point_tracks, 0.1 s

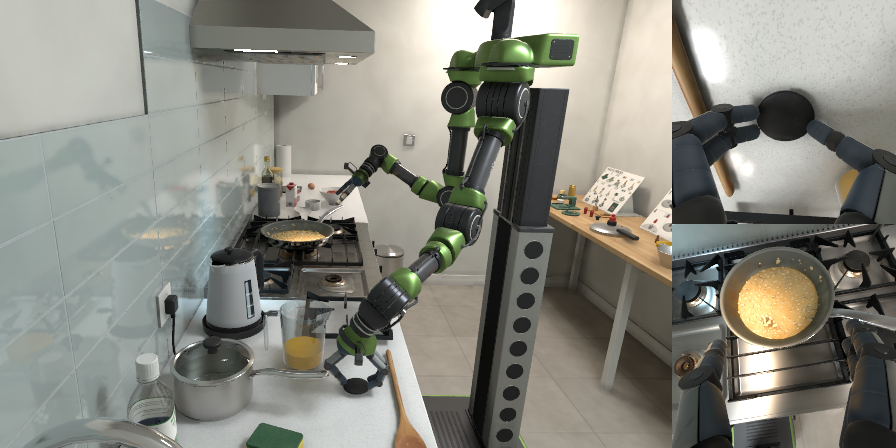R 16 -107 1930, -69 68 25, 7 -28 96, 126, tips 0 -75 146, 12 74 147, -12 74 147. L 49 377 1100, 1 96 28, -100 -1 8, 46, tips 0 32 129, 12 -32 131, -12 -31 131. Base. Camera 685, 3 -96 -29
0: (359.2, 176.2, 1.900)
1: (337.7, 201.2, 1.860)
2: (339.8, 192.9, 2.000)
3: (0.000, -0.075, 0.146)
4: (0.012, 0.074, 0.147)
5: (-0.012, 0.074, 0.147)
10: (355.8, 338.2, 1.066)
11: (341.7, 383.3, 1.103)
12: (370.1, 384.3, 1.097)
13: (0.000, 0.032, 0.129)
14: (0.012, -0.032, 0.131)
15: (-0.012, -0.031, 0.131)
base: (0.000, 0.000, 0.000)

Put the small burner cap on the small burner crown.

0: (359.2, 176.3, 1.900)
1: (337.7, 201.2, 1.860)
2: (339.8, 193.0, 2.000)
10: (355.5, 337.5, 1.066)
11: (344.5, 382.8, 1.101)
12: (366.6, 383.5, 1.098)
13: (0.000, 0.025, 0.127)
14: (0.012, -0.027, 0.130)
15: (-0.012, -0.028, 0.130)
